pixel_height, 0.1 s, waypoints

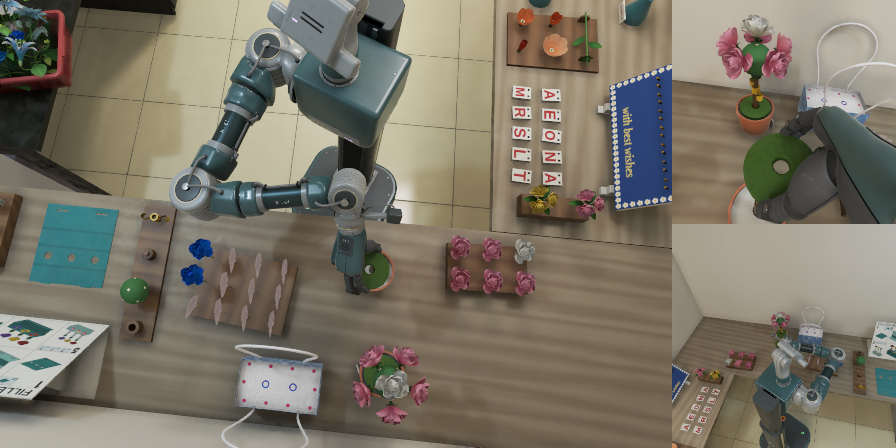R 73 987 122, 41 90 -16, -37 1 -93, 81, tips 16 -1 124, 23 93 126, 7 95 125, -10 41 59, -22 40 53. Base. Camera 1238, 0 97 22, 100 0 0

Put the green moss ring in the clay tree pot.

R374263248500500500486t500506501i501497501m499498501r500499501l500500500 B499500500
